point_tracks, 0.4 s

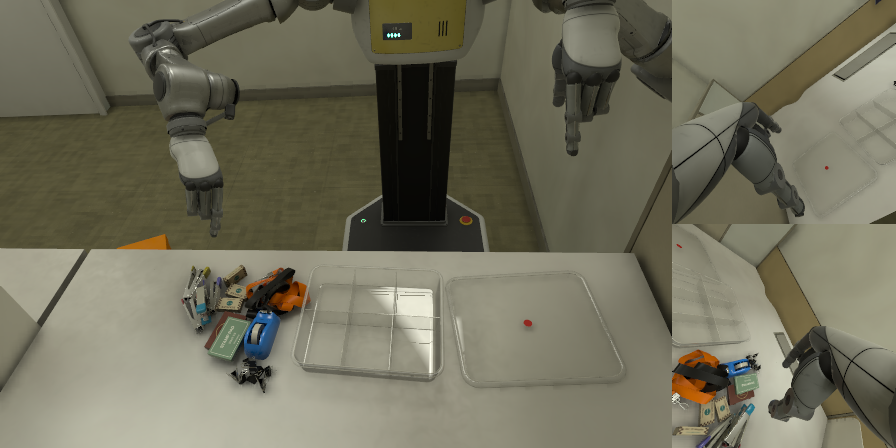R -227 -9 846, -9 86 50, 43 49 -76, 36, tips 13 14 134, 16 86 135, 6 47 80, -11 43 71. L 325 -147 676, 11 71 70, 11 -70 70, 73, tips 9 10 133, 16 -112 134, 6 -47 80, -10 -44 72. Camera 1546, -11 -71 -69
0: (204.8, 155.5, 0.786)
1: (204.6, 210.9, 0.867)
2: (211.7, 225.9, 0.824)
3: (0.013, 0.014, 0.134)
4: (0.016, 0.086, 0.135)
5: (0.006, 0.047, 0.080)
6: (-0.011, 0.043, 0.071)
10: (583.8, 37.7, 0.593)
11: (555.2, 103.0, 0.709)
12: (570.2, 139.2, 0.643)
13: (0.009, 0.010, 0.133)
14: (0.016, -0.112, 0.134)
15: (0.006, -0.047, 0.080)
16: (-0.010, -0.044, 0.072)

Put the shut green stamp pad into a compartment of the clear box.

0: (212.0, 196.0, 0.807)
1: (202.1, 253.0, 0.869)
2: (217.2, 265.7, 0.831)
4: (0.016, 0.088, 0.136)
5: (0.007, 0.047, 0.080)
6: (-0.011, 0.044, 0.072)
10: (583.9, 37.5, 0.593)
11: (555.1, 102.9, 0.709)
12: (570.2, 139.0, 0.643)
14: (0.016, -0.112, 0.135)
16: (-0.010, -0.043, 0.072)
